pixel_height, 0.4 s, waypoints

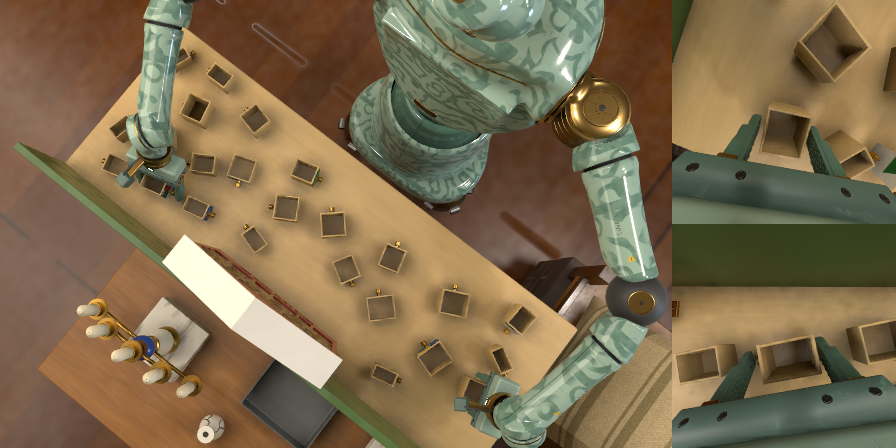R -392 1315 211, -16 91 -38, -92 1 40, 78. L 289 1294 -228, -16 98 7, 39 -1 92, 59. Base. Camera 1335, 0 100 10, 100 0 0

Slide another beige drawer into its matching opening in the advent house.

R153178085500500500500 L481395080 B500500500
